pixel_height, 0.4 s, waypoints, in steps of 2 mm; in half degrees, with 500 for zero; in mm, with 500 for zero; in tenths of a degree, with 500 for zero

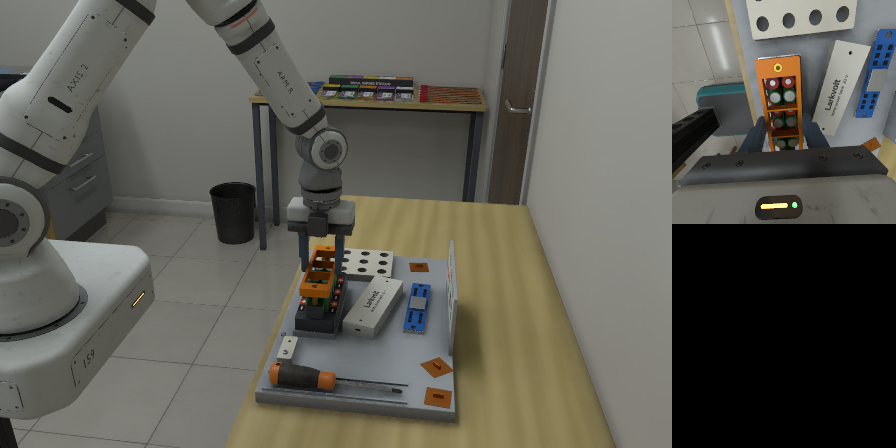R -24 522 943, 0 100 0, 99 0 -15, 49. Base. Camera 1440, 0 42 91, 100 0 0

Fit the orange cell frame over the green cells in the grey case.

R321269453500500500496
